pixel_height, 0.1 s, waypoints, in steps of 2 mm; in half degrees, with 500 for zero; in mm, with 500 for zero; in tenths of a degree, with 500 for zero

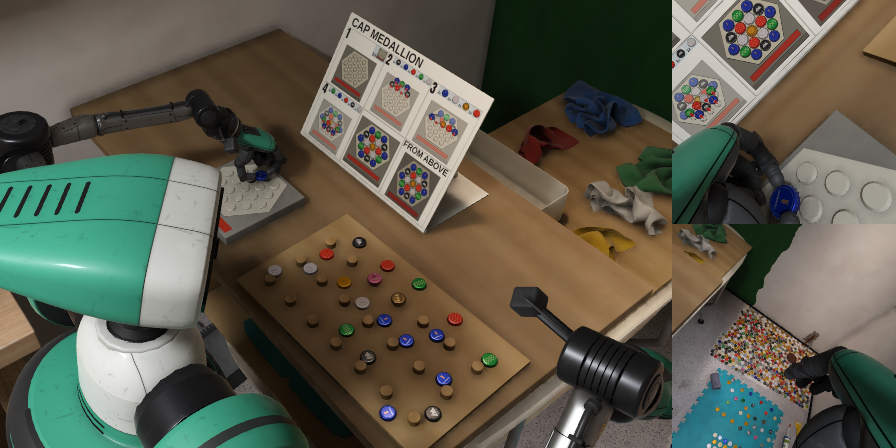R 297 688 410, 0 100 0, 82 0 57, 96, tips 15 -12 123, 21 106 124, 4 106 125, -13 107 122, -28 104 102. L -155 1015 1176, -2 100 -3, -89 -3 -45, 13, tips 17 -27 107, 18 -65 108, 6 -44 67, -10 -41 60, -21 -40 54. Base. Camera 1914, 0 70 71, 100 0 0

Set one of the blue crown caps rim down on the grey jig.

R615417613500500500500 L257166448501500500487t500498499i501504498m500500500r500501501l500500500 B500500500
